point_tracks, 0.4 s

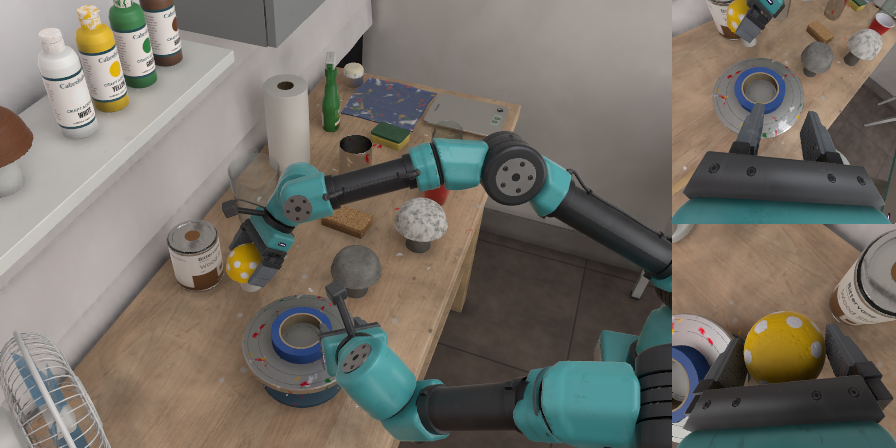R -172 76 1289, -56 77 31, -46 -60 66, 93. L 10 177 1055, -22 -15 96, 97 -16 19, 46. Camera 1070, 0 -74 -68
0: (280.2, 214.7, 1.252)
1: (258.8, 280.5, 1.252)
2: (237.6, 244.0, 1.326)
10: (360.4, 358.2, 0.939)
11: (361.1, 328.4, 1.062)
12: (321.4, 336.4, 1.049)

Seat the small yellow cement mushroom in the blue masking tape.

0: (296.2, 205.5, 1.173)
1: (271.0, 269.7, 1.184)
2: (253.7, 245.3, 1.231)
